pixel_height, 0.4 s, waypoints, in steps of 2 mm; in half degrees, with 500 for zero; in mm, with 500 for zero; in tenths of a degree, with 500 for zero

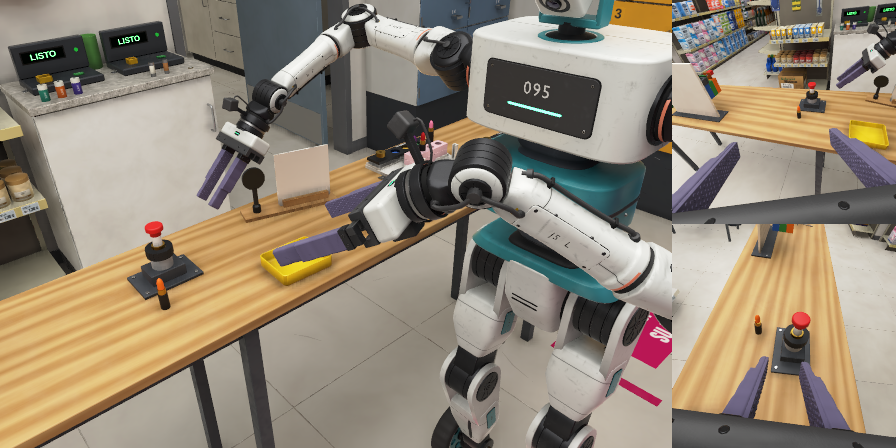R -298 564 1082, -54 72 -43, -62 0 78, 45. L -49 401 662, -76 50 41, 47 0 88, 128. Base. Camera 1531, -2 51 86, 100 4 0

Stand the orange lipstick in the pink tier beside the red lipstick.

R194235458496505505507 L311229565
